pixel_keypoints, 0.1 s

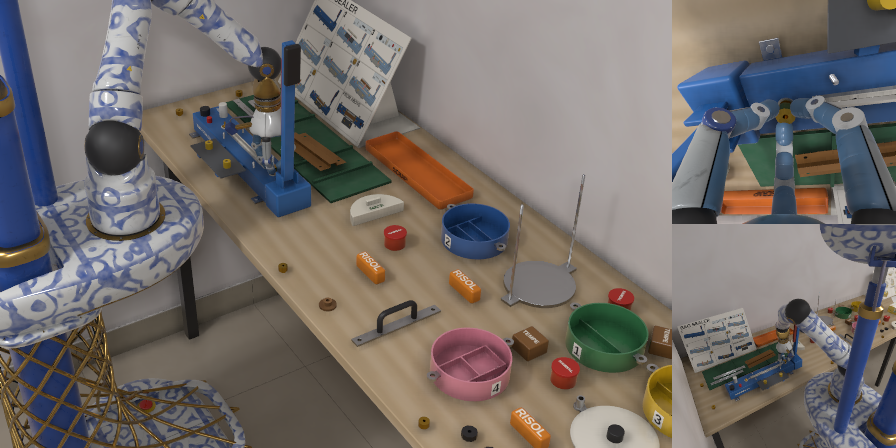R -146 -135 2218, 3 84 54, 16 -54 83, 14, tips 0 -14 146, 14 8 146, -13 8 146. Base. Camera 1245, 0 -82 -58

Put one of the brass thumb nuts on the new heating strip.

R433342501435414504438408498t500507497i488494494m509496495 B500500500
